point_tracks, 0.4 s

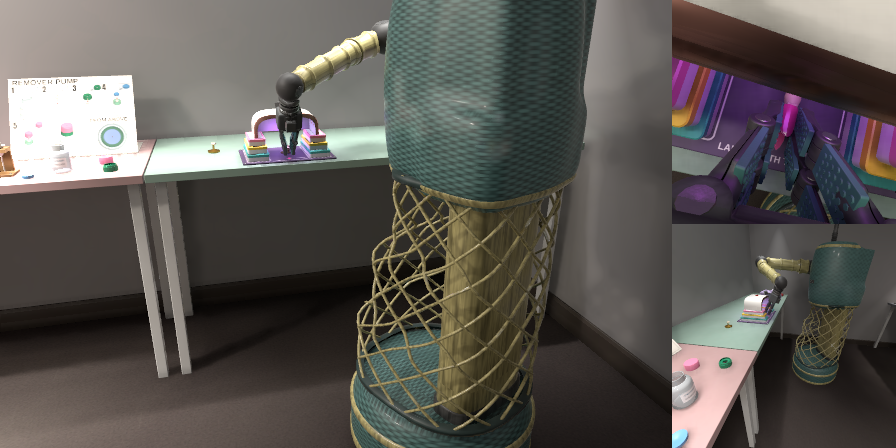R -162 -263 1768, -8 70 71, 97 -10 21, 14. Base. Camera 1233, -1 -93 -36
0: (288.0, 116.2, 1.682)
1: (282.5, 146.3, 1.764)
2: (292.4, 145.5, 1.771)
base: (0.000, 0.000, 0.000)

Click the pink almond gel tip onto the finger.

0: (288.0, 117.4, 1.685)
1: (282.8, 147.4, 1.767)
2: (292.3, 146.7, 1.774)
